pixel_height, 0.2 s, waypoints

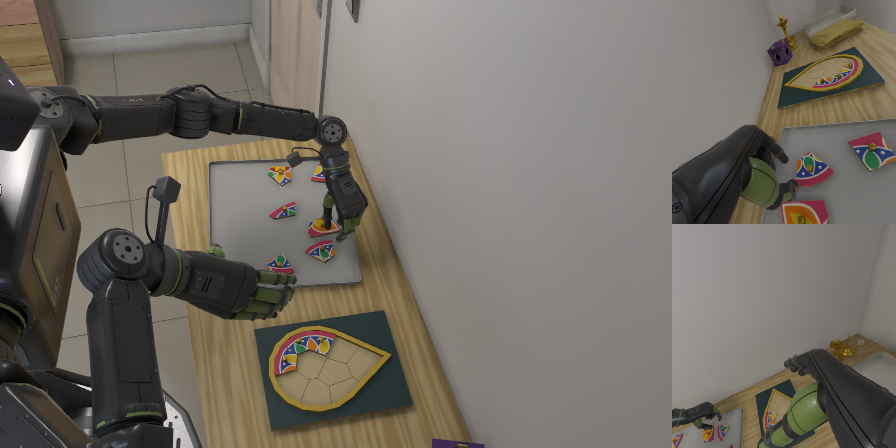R -55 815 597, 27 68 68, 91 6 -42, 96, tips 15 -12 123, 21 106 124, 4 106 125, -13 107 122, -28 104 102. L 91 1207 991, -14 99 -10, -62 -1 79, 14, tips 15 -26 124, 16 -68 126, 6 -43 74, -10 -40 66, -21 -39 59. Base. Camera 1264, 6 77 64, 100 -8 0

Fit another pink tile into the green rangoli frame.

R251266449 L329236047499499500493t500495499i500505499m500500500r500500500l500500499 B500500500
